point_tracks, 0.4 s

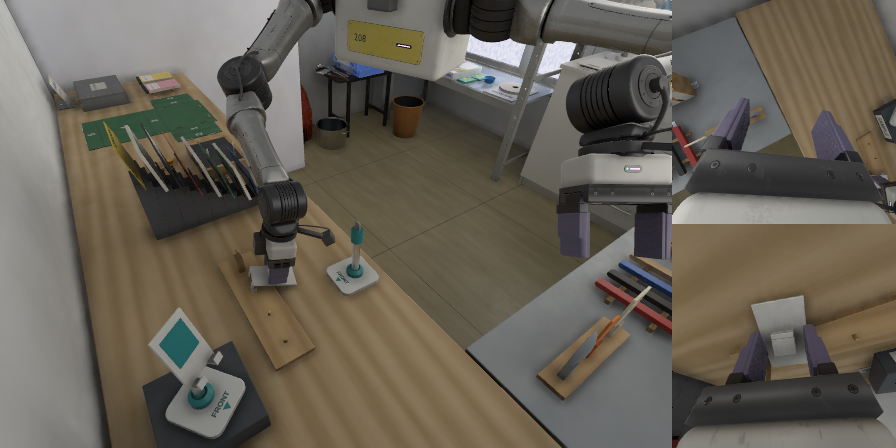R -129 95 772, -18 78 60, 30 62 -72, 46. L 320 27 418, -1 100 0, -100 -1 1, 78. Camera 609, 1 -76 -65
0: (279.1, 223.7, 0.700)
1: (271.7, 256.8, 0.796)
2: (277.3, 278.9, 0.748)
10: (613.4, 142.4, 0.418)
11: (569.4, 245.6, 0.419)
12: (654.4, 246.7, 0.418)

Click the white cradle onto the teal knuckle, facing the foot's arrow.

0: (279.0, 224.3, 0.702)
1: (273.1, 263.4, 0.784)
2: (275.6, 273.4, 0.762)
10: (613.4, 142.5, 0.418)
11: (569.4, 245.6, 0.419)
12: (654.4, 246.8, 0.418)
